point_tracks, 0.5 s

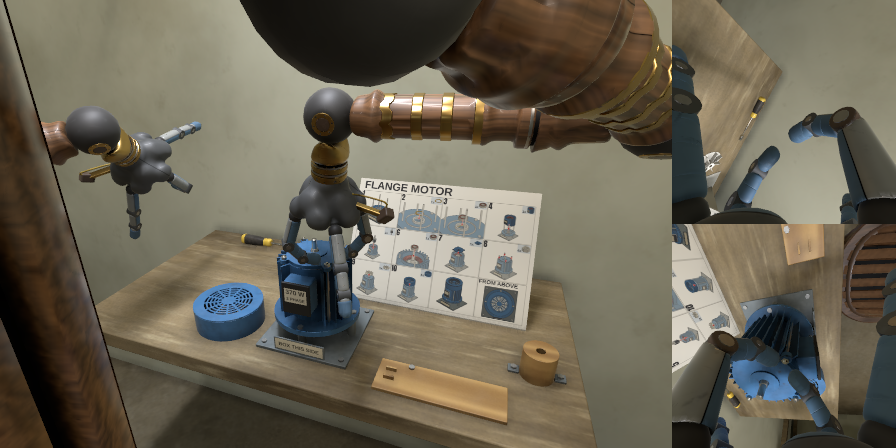R -17 70 778, -3 82 57, -98 10 -19, 24, tips 0 -22 163, 146 0 157, 0 22 163, -146 0 158. L -397 -101 977, 6 21 98, -90 -41 14, 24, tips 0 22 163, 144 0 160, 0 -22 163, -146 0 157. Base. Camera 569, -2 -92 -39
0: (327.4, 206.2, 0.710)
1: (337.5, 258.5, 0.782)
2: (314.7, 261.2, 0.774)
3: (0.000, -0.022, 0.163)
4: (0.146, 0.000, 0.157)
5: (0.000, 0.022, 0.163)
6: (-0.146, 0.000, 0.158)
10: (142.0, 162.7, 0.860)
11: (160.3, 176.7, 0.980)
12: (176.0, 184.1, 0.974)
13: (0.000, 0.022, 0.163)
14: (0.144, 0.000, 0.160)
15: (0.000, -0.022, 0.163)
16: (-0.146, 0.000, 0.157)
base: (0.000, 0.000, 0.000)

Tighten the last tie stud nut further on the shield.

0: (328.2, 209.5, 0.713)
1: (333.5, 262.2, 0.783)
2: (319.4, 263.8, 0.777)
3: (0.000, -0.013, 0.157)
4: (0.141, 0.000, 0.161)
5: (0.000, 0.008, 0.154)
6: (-0.143, 0.000, 0.161)
10: (141.9, 162.8, 0.859)
11: (160.2, 176.7, 0.980)
12: (175.9, 184.2, 0.973)
14: (0.146, 0.000, 0.157)
15: (-0.001, -0.022, 0.163)
